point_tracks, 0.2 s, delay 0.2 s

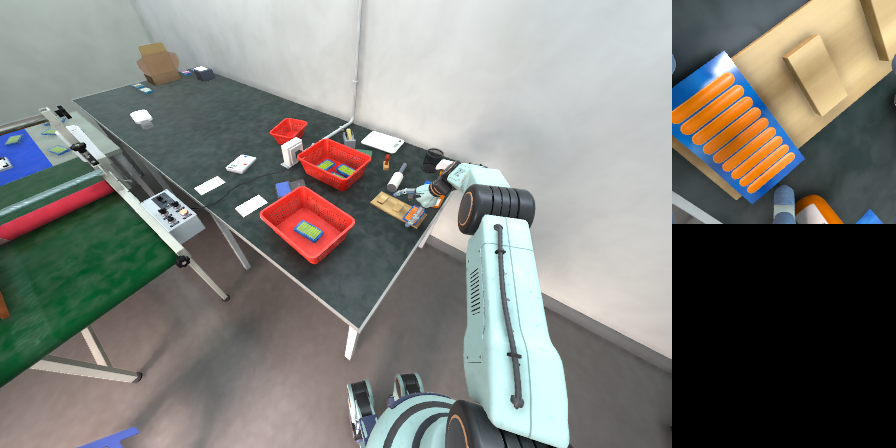R 315 -69 959, -34 37 87, 21 -87 45, 142, tips 0 -81 147, 70 41 147, -71 41 147. Base. Head -7 50. Camera 734, 0 -64 -77
0: (428.2, 193.3, 0.855)
1: (407.3, 223.3, 0.923)
2: (409.8, 191.6, 0.995)
3: (0.000, -0.081, 0.147)
4: (0.070, 0.041, 0.147)
5: (-0.071, 0.041, 0.147)
base: (0.000, 0.000, 0.000)
head: (-0.130, 0.873)

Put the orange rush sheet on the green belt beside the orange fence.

0: (428.2, 193.3, 0.855)
1: (407.4, 222.4, 0.924)
2: (409.7, 192.4, 0.994)
3: (0.000, -0.074, 0.147)
4: (0.063, 0.037, 0.147)
5: (-0.064, 0.037, 0.147)
